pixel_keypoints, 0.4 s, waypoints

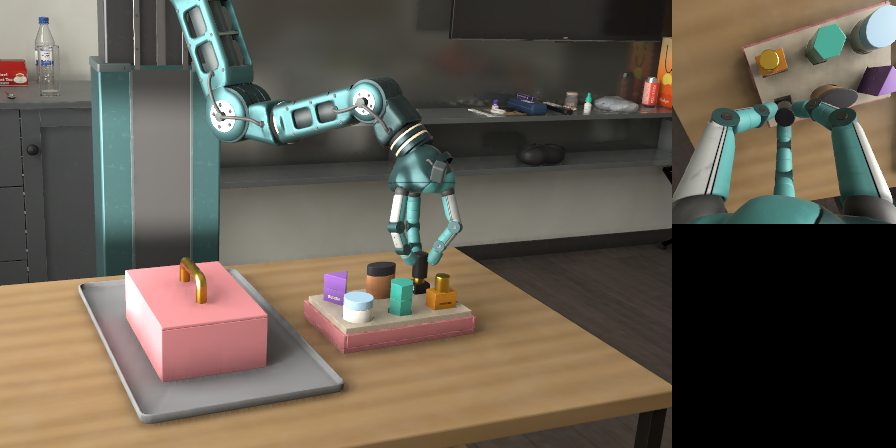R 125 46 1333, 0 100 2, -94 -1 34, 18, tips 0 -17 152, 17 10 152, -14 8 152. Base. Camera 514, 5 -96 -29

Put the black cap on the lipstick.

R584426501591547503576547499t500506497i493493496m508495495 B500500500
